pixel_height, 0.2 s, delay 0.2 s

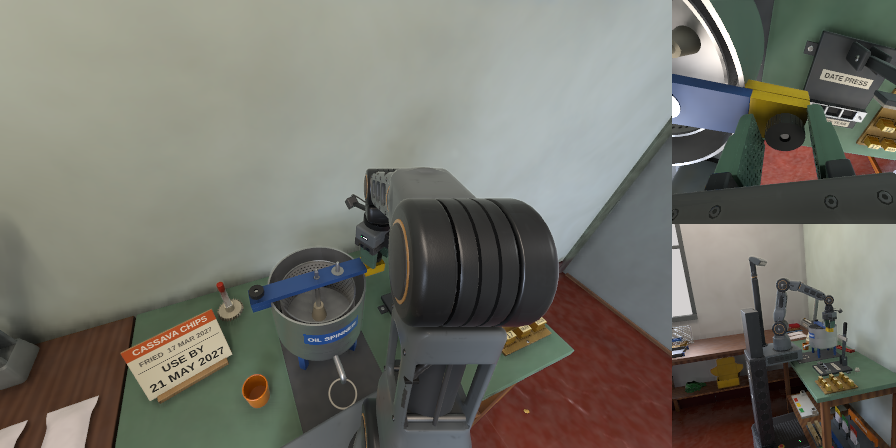R 93 482 461, 0 100 -1, 71 0 71, 40. Base. Head -27 40. Camera 749, 0 64 77, 100 0 0

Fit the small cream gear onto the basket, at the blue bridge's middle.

R374254266500501500508 B500500500
